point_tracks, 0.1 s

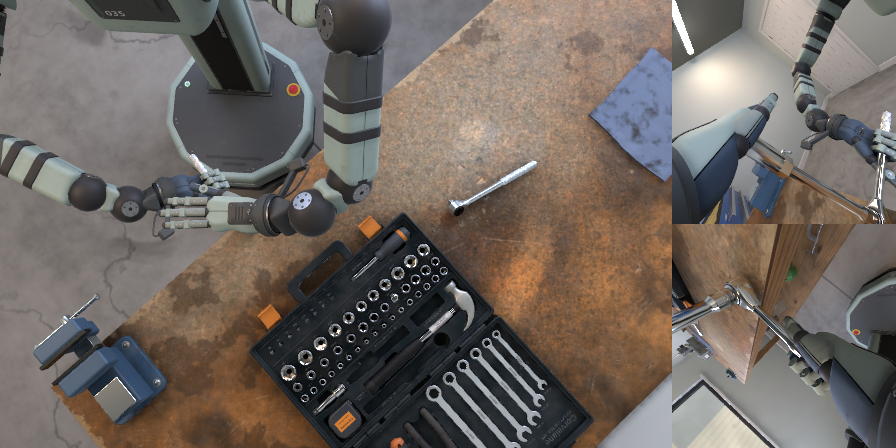R -206 -96 965, 88 -40 -27, 29 0 96, 0, tips 54 81 66, 19 36 49, 4 36 43, -10 35 39. L -203 -17 821, -47 11 88, 88 8 46, 25, tips 47 -87 62, 23 -121 81, 4 -129 86, -15 -122 82. Camera 984, 0 -11 -99
0: (183.4, 199.8, 0.997)
1: (228.8, 174.5, 0.955)
2: (233.8, 175.5, 0.974)
3: (0.054, 0.081, 0.066)
4: (0.019, 0.036, 0.049)
5: (0.004, 0.036, 0.043)
6: (-0.010, 0.035, 0.039)
10: (235.8, 202.7, 0.716)
11: (228.2, 213.9, 0.832)
12: (201.7, 211.6, 0.811)
13: (0.047, -0.087, 0.062)
14: (0.023, -0.121, 0.081)
15: (0.004, -0.129, 0.086)
16: (-0.015, -0.122, 0.082)

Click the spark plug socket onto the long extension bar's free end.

0: (183.4, 199.8, 0.996)
1: (228.9, 174.4, 0.955)
2: (233.8, 175.5, 0.974)
3: (0.054, 0.080, 0.067)
4: (0.019, 0.038, 0.047)
5: (0.004, 0.038, 0.044)
6: (-0.010, 0.037, 0.039)
10: (237.2, 203.3, 0.723)
11: (229.5, 213.8, 0.838)
12: (203.4, 211.7, 0.818)
14: (0.023, -0.121, 0.082)
15: (0.003, -0.128, 0.086)
16: (-0.015, -0.121, 0.082)
